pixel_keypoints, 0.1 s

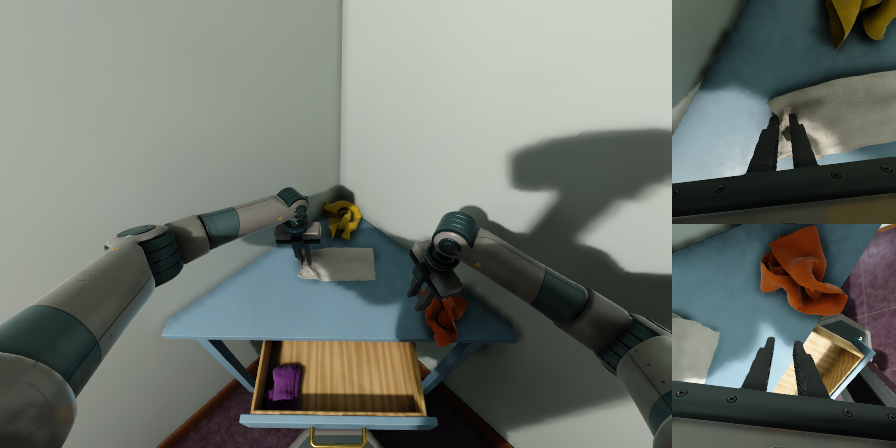R 207 195 739, -8 68 73, 32 71 -62, 29. L -101 119 937, 6 66 75, 100 -2 -6, 16. Base. Head 0 49. Camera 1597, 0 -66 -75

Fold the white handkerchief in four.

R594573500 L465520502474553502466554501 B500500500
